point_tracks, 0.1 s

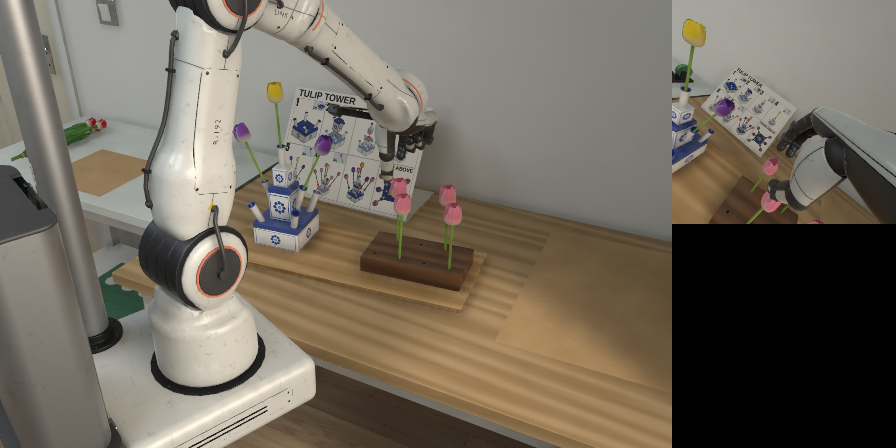R 117 -130 1411, -1 68 73, 27 -70 66, 52, tips 21 30 176, 34 103 178, 9 103 178, -14 57 94, -30 56 84. Base. Camera 850, -2 -87 -49
0: (394.8, 115.5, 1.323)
1: (387.0, 172.3, 1.387)
2: (394.4, 150.4, 1.435)
3: (0.021, 0.030, 0.176)
4: (0.034, 0.103, 0.178)
5: (0.009, 0.103, 0.178)
6: (-0.014, 0.057, 0.094)
7: (-0.030, 0.056, 0.084)
base: (0.000, 0.000, 0.000)

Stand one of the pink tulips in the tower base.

0: (401.6, 127.3, 1.324)
1: (394.5, 184.1, 1.386)
2: (402.8, 162.4, 1.434)
4: (0.034, 0.104, 0.178)
5: (0.009, 0.103, 0.177)
6: (-0.014, 0.057, 0.093)
